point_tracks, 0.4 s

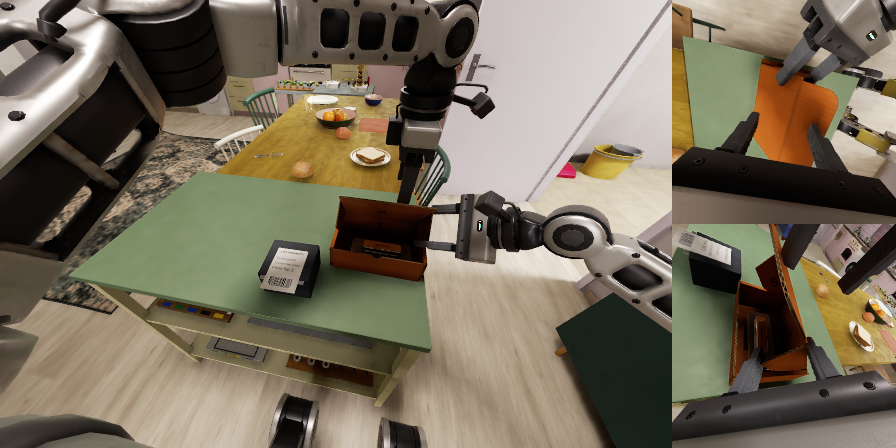R 176 7 452, -66 -1 75, 17 -98 13, 56. L 125 -72 410, 0 73 68, -21 67 -71, 67. Base. Camera 429, 0 -73 -68
0: (493.1, 228.0, 0.362)
1: (420.1, 244.8, 0.447)
2: (424.5, 208.1, 0.457)
10: (420.2, 114.0, 0.328)
11: (403.4, 197.8, 0.378)
12: (403.0, 171.7, 0.441)
base: (0.000, 0.000, 0.000)

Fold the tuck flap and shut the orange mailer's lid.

0: (493.0, 227.5, 0.362)
1: (420.2, 244.1, 0.447)
2: (424.2, 209.2, 0.457)
10: (414.4, 147.8, 0.335)
11: (398.0, 222.6, 0.397)
12: (399.5, 190.7, 0.453)
